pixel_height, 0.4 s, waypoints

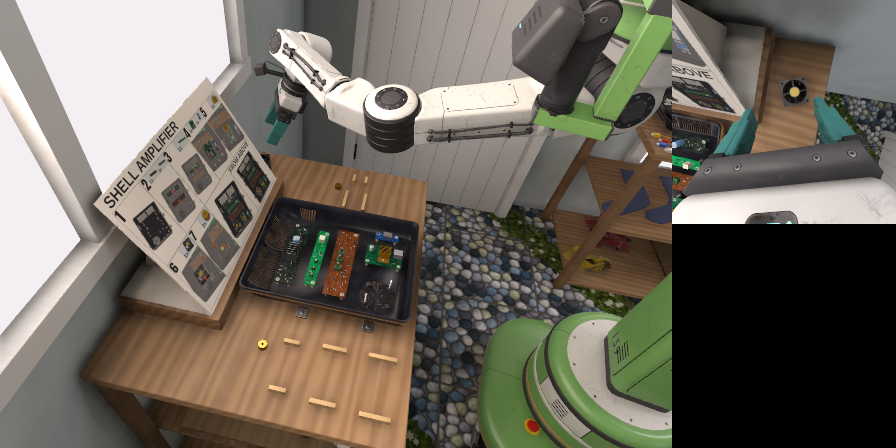R -123 635 932, -43 90 -7, -15 0 99, 80. Base. Camera 778, 5 72 69, 100 -7 0

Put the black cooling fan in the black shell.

R259132116500497501500 B500500500
